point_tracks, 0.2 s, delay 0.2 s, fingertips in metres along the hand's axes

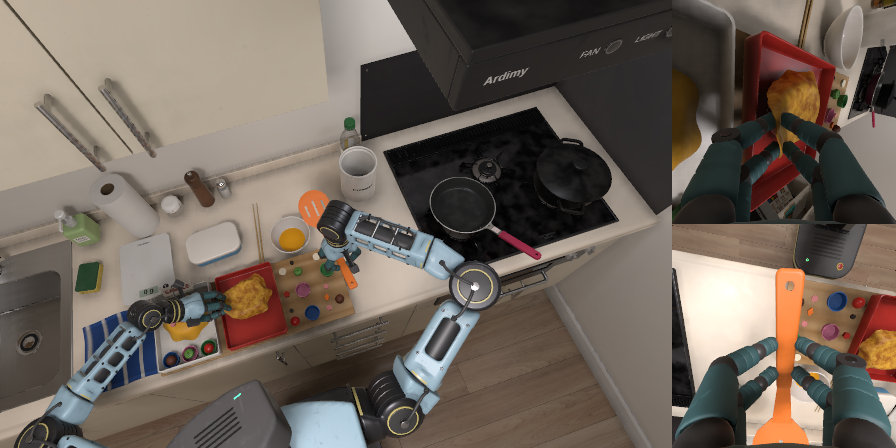R 12 91 1049, 5 45 89, -89 43 -16, 15, tips 19 -13 130, 19 18 131, -19 15 131, -19 -14 131. L -324 230 1144, 65 3 76, 61 -62 -50, 0, tips 19 2 131, 19 -12 132, -19 -9 132, -19 5 133. Base. Camera 2061, -5 -45 -89
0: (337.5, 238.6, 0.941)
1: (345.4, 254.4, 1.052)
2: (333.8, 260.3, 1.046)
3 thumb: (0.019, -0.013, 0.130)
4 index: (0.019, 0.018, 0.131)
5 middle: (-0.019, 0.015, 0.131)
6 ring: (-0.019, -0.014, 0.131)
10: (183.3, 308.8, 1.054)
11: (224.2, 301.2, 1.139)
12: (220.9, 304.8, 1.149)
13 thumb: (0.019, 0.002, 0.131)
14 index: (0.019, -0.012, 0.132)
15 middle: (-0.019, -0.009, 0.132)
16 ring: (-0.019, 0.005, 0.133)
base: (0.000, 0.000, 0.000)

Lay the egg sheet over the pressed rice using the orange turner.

0: (337.5, 238.6, 0.941)
1: (343.0, 255.6, 1.050)
2: (336.2, 259.1, 1.047)
3 thumb: (0.019, 0.015, 0.114)
4 index: (0.018, -0.024, 0.101)
5 middle: (-0.020, -0.027, 0.101)
6 ring: (-0.019, 0.026, 0.102)
10: (182.2, 308.4, 1.048)
11: (224.0, 300.1, 1.132)
12: (219.5, 305.0, 1.146)
13 thumb: (0.019, 0.013, 0.131)
14 index: (0.019, -0.014, 0.130)
15 middle: (-0.019, -0.013, 0.130)
16 ring: (-0.019, 0.013, 0.130)
